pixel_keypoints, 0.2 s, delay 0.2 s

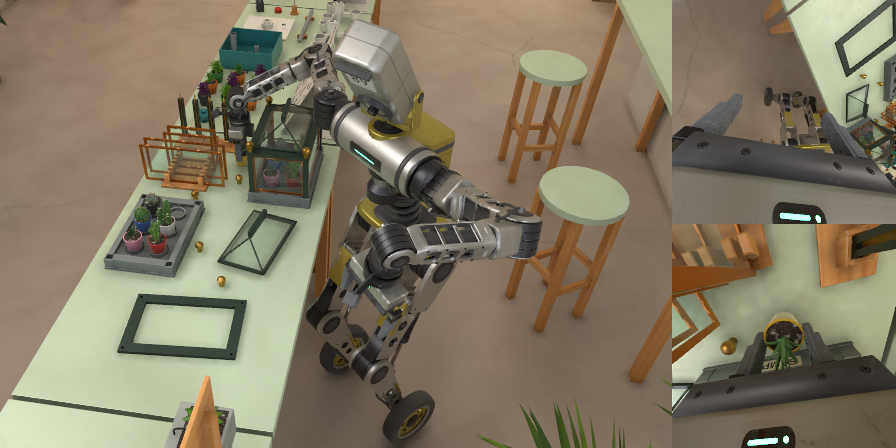R -317 -238 2179, -4 75 66, 14 -65 75, 50. L 55 159 1240, -19 59 79, -58 -71 40, 110. Base. Camera 1315, 4 -75 -66

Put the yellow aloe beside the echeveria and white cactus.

R400322476401378478405362475 L543573500
